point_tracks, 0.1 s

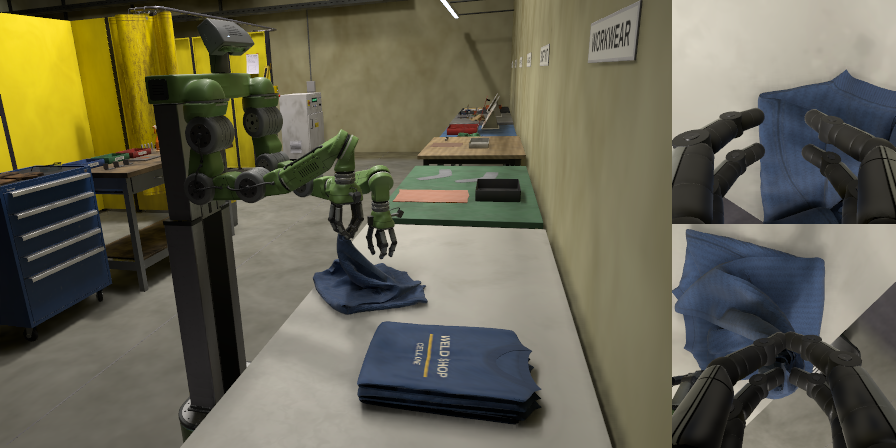R 34 24 1485, 5 96 28, -91 16 -37, 0, tips 18 -3 147, 18 6 148, -18 10 146, -18 -6 147. L 157 95 1729, 5 96 29, 46 23 -86, 35, tips 18 26 146, 18 -25 146, -18 -26 147, -18 26 146. Base. Camera 1448, -5 -96 -28
0: (344.7, 191.3, 1.451)
1: (349.8, 230.5, 1.489)
2: (343.6, 231.7, 1.481)
3: (0.018, -0.003, 0.147)
4: (0.018, 0.006, 0.148)
5: (-0.018, 0.010, 0.146)
6: (-0.018, -0.006, 0.147)
10: (379.8, 217.2, 1.694)
11: (385.2, 253.2, 1.705)
12: (376.5, 248.7, 1.752)
13: (0.018, 0.026, 0.146)
14: (0.018, -0.025, 0.146)
15: (-0.018, -0.026, 0.147)
16: (-0.018, 0.026, 0.146)
base: (0.000, 0.000, 0.000)

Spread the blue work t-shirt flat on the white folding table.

0: (344.7, 191.2, 1.451)
1: (349.7, 230.5, 1.489)
2: (343.6, 231.6, 1.481)
3: (0.018, 0.023, 0.130)
4: (0.018, -0.032, 0.121)
5: (-0.018, -0.023, 0.125)
6: (-0.018, 0.029, 0.123)
10: (378.0, 219.6, 1.694)
11: (383.4, 255.5, 1.705)
12: (374.7, 250.9, 1.753)
13: (0.018, 0.026, 0.147)
14: (0.018, -0.026, 0.146)
16: (-0.018, 0.026, 0.147)
